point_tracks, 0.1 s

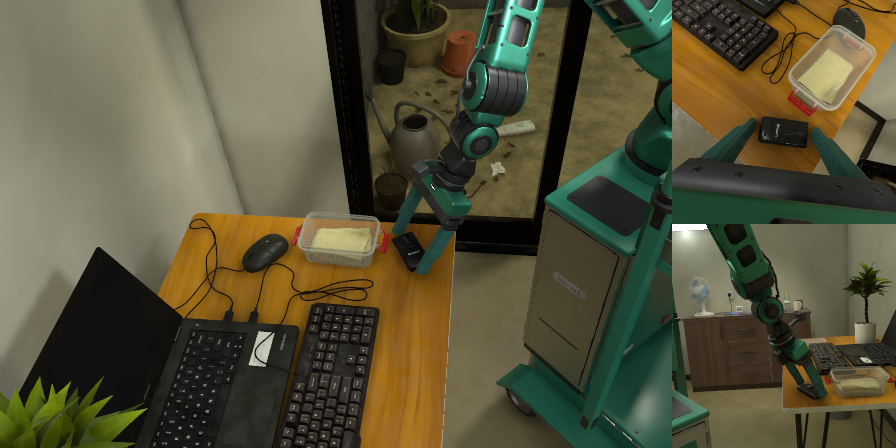R 149 48 1251, -33 75 57, -34 -66 67, 104. Camera 977, -11 -68 -73
0: (435.2, 200.7, 1.182)
1: (423.1, 269.0, 1.209)
2: (397.2, 226.3, 1.292)

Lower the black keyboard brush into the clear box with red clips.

0: (435.4, 200.9, 1.182)
1: (419.7, 263.2, 1.220)
2: (400.7, 231.8, 1.282)
